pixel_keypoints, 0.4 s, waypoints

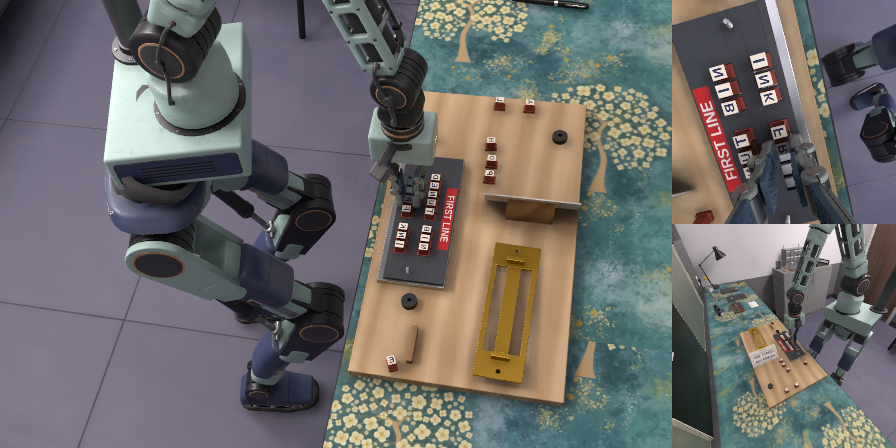R 118 -49 1455, 12 53 84, -97 -10 20, 13. Camera 1270, -11 -53 -84

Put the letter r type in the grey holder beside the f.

R567388500584456499558452501
